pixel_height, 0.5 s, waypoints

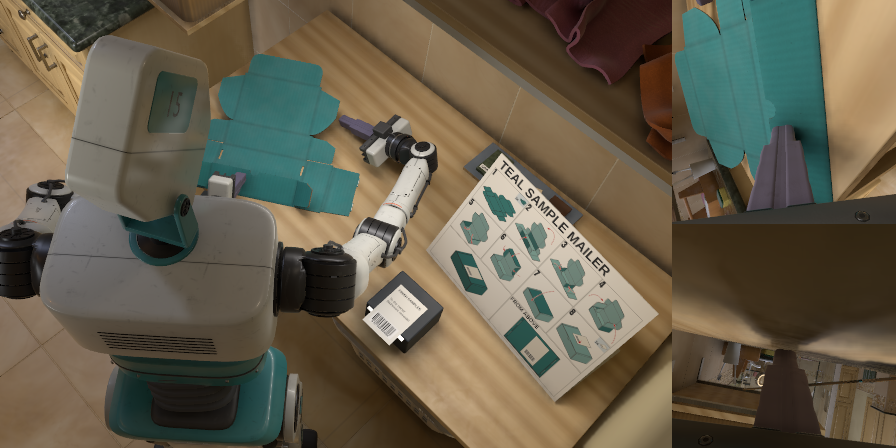R 53 1411 1088, -67 35 66, -68 6 -73, 0. L -195 1397 908, 19 54 82, -11 84 -53, 0. Base. Camera 1430, 2 87 49, 100 -2 0

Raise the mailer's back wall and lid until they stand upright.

R335115029500499498501 L239180023498500501501
